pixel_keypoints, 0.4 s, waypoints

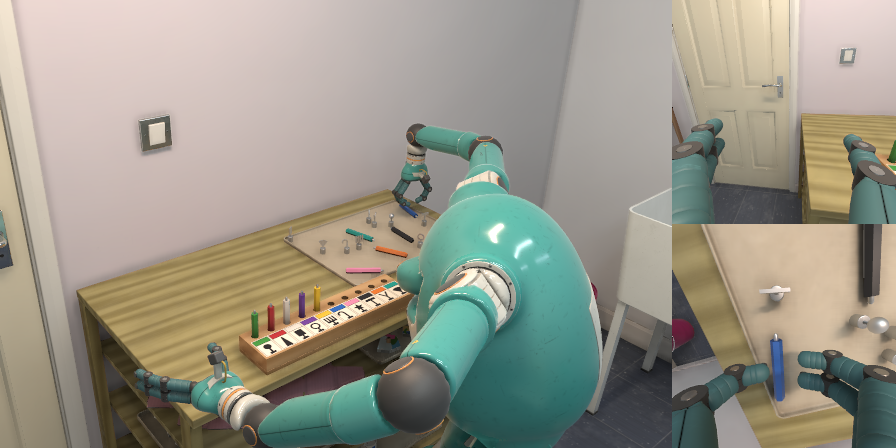R 244 -64 2223, -3 89 45, -89 17 -41, 26, tips 0 -23 129, 12 21 130, -12 20 130. L -276 248 1218, -72 -28 64, 70 -25 68, 126, tips 0 75 145, 12 -74 147, -12 -74 147. Base. Camera 977, 3 -89 -45

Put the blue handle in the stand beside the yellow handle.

R577436510580484510568488510t500500500i500500500m500500500 L385752500 B500500500
